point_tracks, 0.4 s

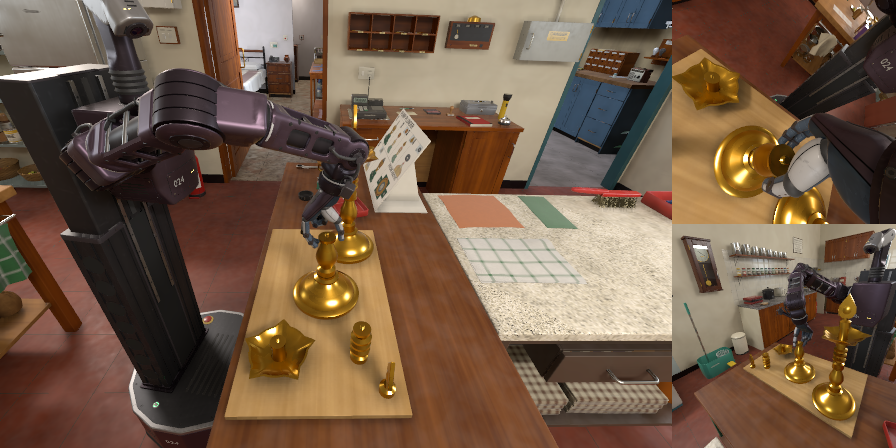R -19 32 670, 30 81 50, -95 20 24, 45, tips 13 11 105, 20 68 106, 5 68 106, -8 34 56, -18 33 50. Base. Camera 1395, 3 -83 -55
0: (306.8, 189.5, 0.611)
1: (340.7, 234.9, 0.662)
2: (312.2, 240.7, 0.678)
3: (0.013, 0.011, 0.105)
4: (0.020, 0.068, 0.106)
5: (0.005, 0.068, 0.106)
6: (-0.008, 0.034, 0.056)
7: (-0.018, 0.033, 0.050)
base: (0.000, 0.000, 0.000)

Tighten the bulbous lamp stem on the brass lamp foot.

0: (307.3, 189.2, 0.613)
1: (334.5, 236.3, 0.666)
2: (318.7, 239.3, 0.676)
3: (0.013, 0.022, 0.105)
4: (0.020, 0.055, 0.106)
5: (0.005, 0.057, 0.106)
6: (-0.008, 0.034, 0.055)
